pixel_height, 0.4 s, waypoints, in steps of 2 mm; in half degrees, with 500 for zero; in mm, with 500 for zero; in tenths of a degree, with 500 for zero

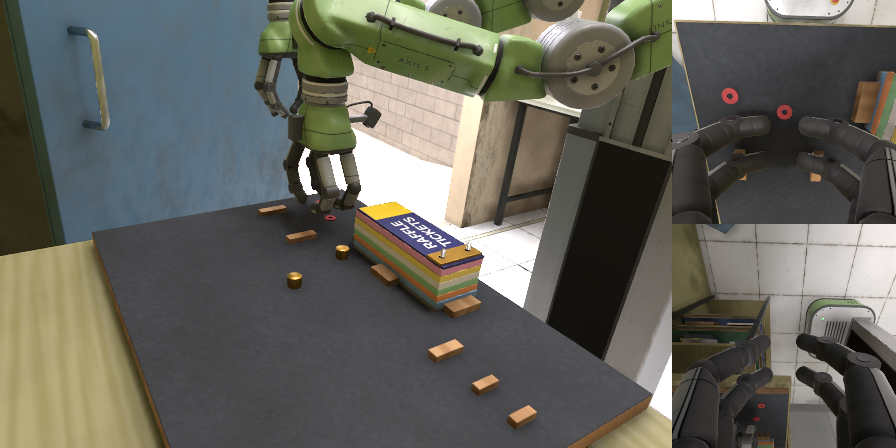R -74 219 939, 7 99 -12, 83 0 56, 23, tips 18 -20 147, 18 20 147, -18 20 147, -18 -20 147. L -7 294 668, 0 100 0, 51 0 -86, 23, tips 18 19 131, 18 -19 131, -18 -20 131, -18 20 131. Base. Camera 1235, 2 43 90, 100 -6 0

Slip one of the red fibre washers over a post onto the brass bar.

R288108508500500500499t500500500i500500500m500500500r500500500 L318222458500500500501t500500500i500499500m500500500r500500500 B500500500
